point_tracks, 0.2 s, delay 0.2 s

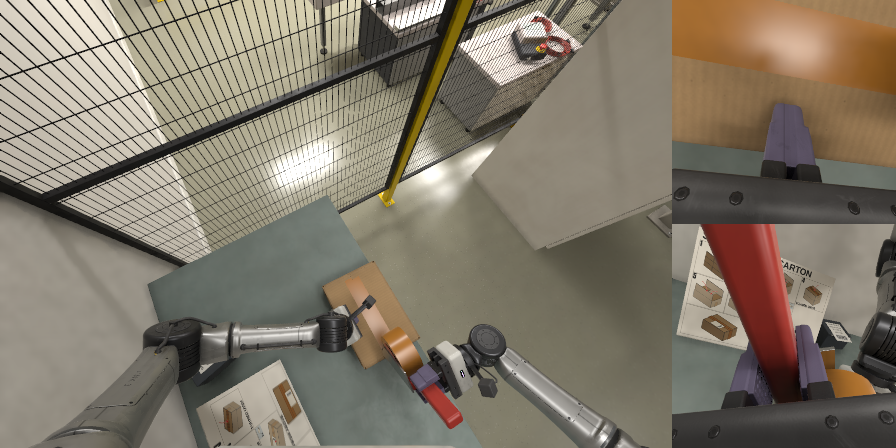R 183 350 596, -88 44 -17, -41 -89 -20, 22. L 45 285 812, 32 18 93, 48 82 -32, 0. Base. Head 0 69. Camera 1843, 0 -36 -93
0: (465.2, 356.9, 0.617)
1: (423.9, 393.9, 0.600)
2: (417.0, 378.8, 0.592)
10: (337.5, 327.8, 0.701)
11: (352.1, 323.8, 0.809)
12: (348.7, 317.5, 0.816)
base: (0.000, 0.000, 0.000)
head: (-0.001, 1.199)

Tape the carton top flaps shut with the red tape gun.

0: (474.5, 373.6, 0.613)
1: (431.4, 407.4, 0.595)
2: (428.6, 400.9, 0.589)
10: (337.6, 328.2, 0.704)
11: (352.1, 324.2, 0.812)
12: (348.7, 317.8, 0.819)
